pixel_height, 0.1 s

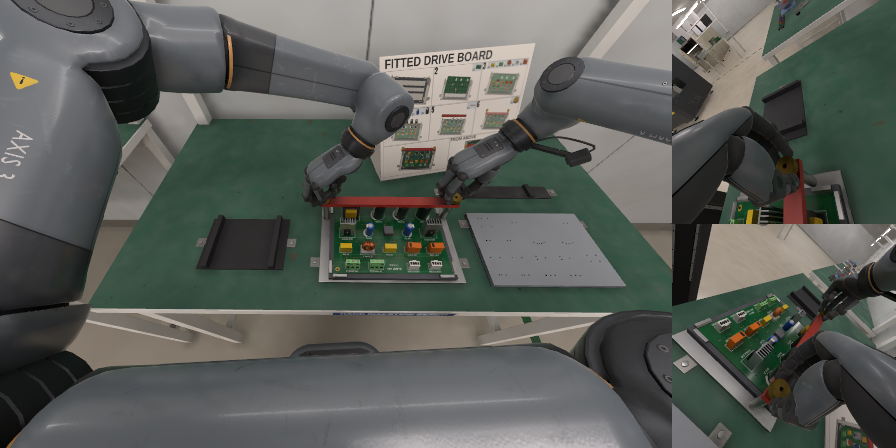R 276 390 339, 0 100 0, -99 0 -16, 18, tips 17 30 123, 25 66 125, 6 63 124, -13 41 58. L -24 390 340, 0 100 1, 93 -1 36, 19, tips 17 -30 123, 25 -65 124, 6 -64 124, -13 -40 59. Base. Head -3 56. Camera 474, 0 83 56, 100 0 0

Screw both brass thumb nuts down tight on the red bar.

R456195084500538501487t500503499i500498499m500500499r500500501 L325195085500536500487t501497499i500501500m500501500r500500500 B500500500
